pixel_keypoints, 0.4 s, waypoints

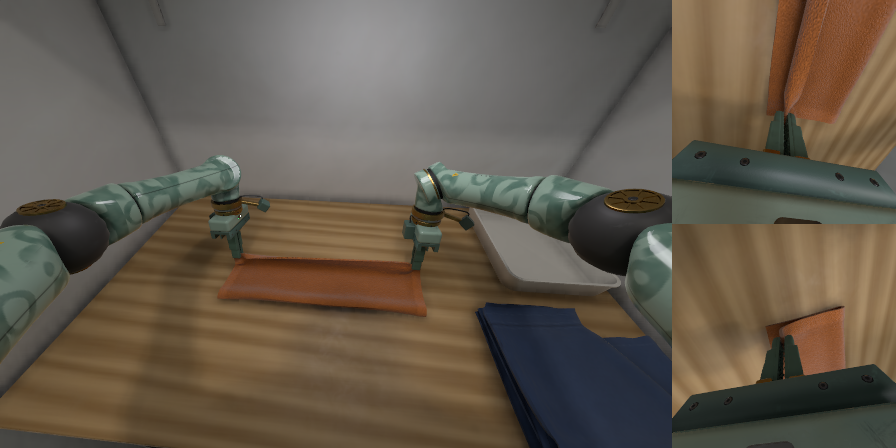R 202 99 613, -3 88 47, -9 47 -88, 4. L -262 75 646, -2 88 47, -9 46 -88, 4. Base. Head 5 41. Camera 1308, 0 -75 -66

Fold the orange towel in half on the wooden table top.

R585498535576558520577564531 L397484533401549519406540530
